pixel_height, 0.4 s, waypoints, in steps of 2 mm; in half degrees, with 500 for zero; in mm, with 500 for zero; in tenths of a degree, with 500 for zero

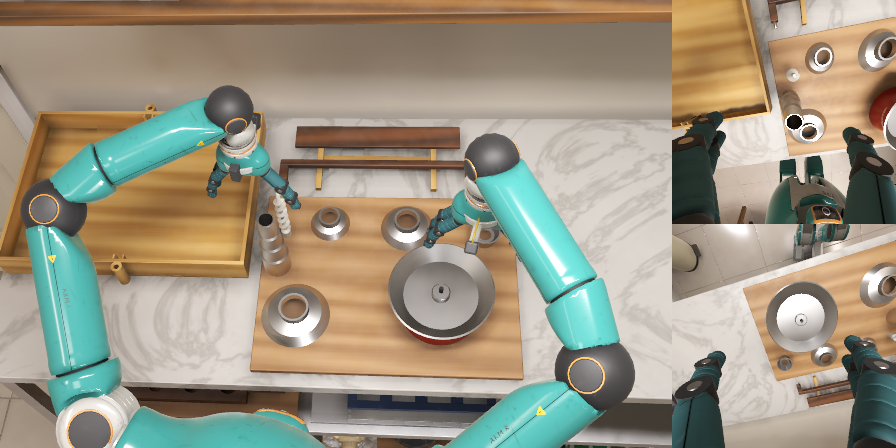R 148 1127 609, 0 100 0, -96 0 27, 126, tips 0 -75 146, 12 74 147, -12 74 147. L -220 1172 747, 0 100 0, 96 0 -27, 126, tips 0 75 145, 12 -74 147, -12 -74 147. Base. Camera 2282, -6 86 50, 100 7 0

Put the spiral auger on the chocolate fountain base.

R476244578 L253193555500500500500 B509512492
